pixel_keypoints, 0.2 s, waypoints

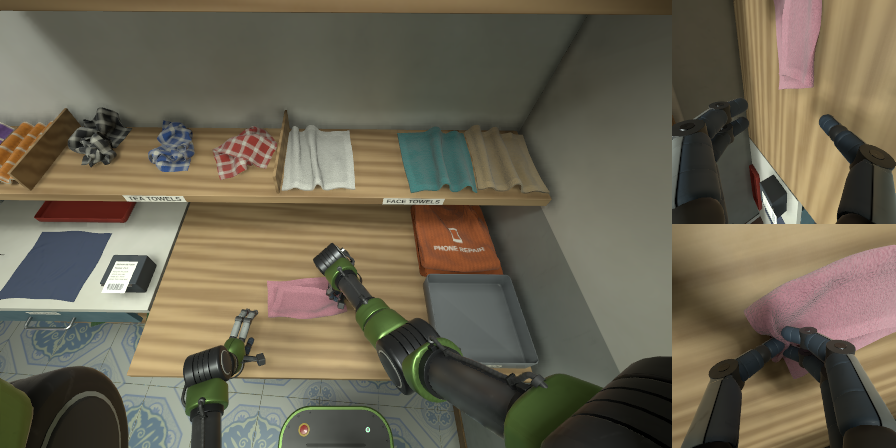R 9 239 1019, -20 55 81, -97 -25 -8, 0, tips 0 -8 143, 12 6 144, -12 5 146. L -241 293 867, 12 -31 94, -9 94 33, 78, tips 0 49 145, 12 -47 146, -12 -47 146. Base. Head 0 54. Camera 1013, 0 -58 -81

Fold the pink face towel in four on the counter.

R509583501504605501498603501t500528481i500479488m500475485 L395699500414676502414629499t500500500i500500500m500499500 B500500500 E500500
